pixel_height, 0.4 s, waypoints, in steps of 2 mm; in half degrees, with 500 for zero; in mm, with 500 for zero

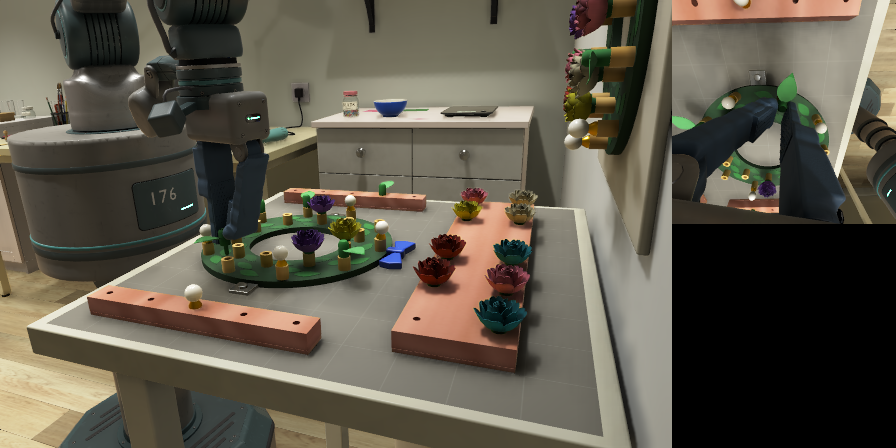R -127 173 529, 0 100 1, -76 0 64, 10. Camera 1024, -2 31 95, 100 5 0

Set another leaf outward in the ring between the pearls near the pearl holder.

R229245416500500500497
